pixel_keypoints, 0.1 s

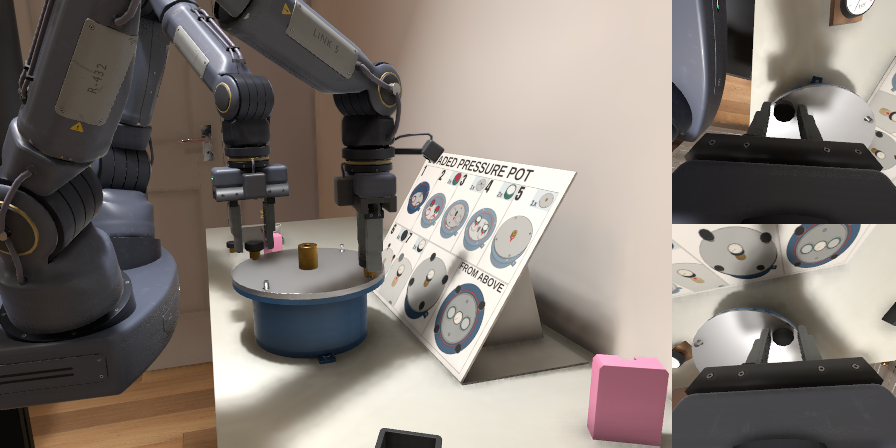R 47 47 694, 3 98 22, 16 21 -96, 38. L -130 29 796, 3 98 21, 94 -10 34, 38. Base. Camera 327, -3 -98 -21

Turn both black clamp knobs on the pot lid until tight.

R531420500529542487536554514 L413414500429523498406528503 B500500500
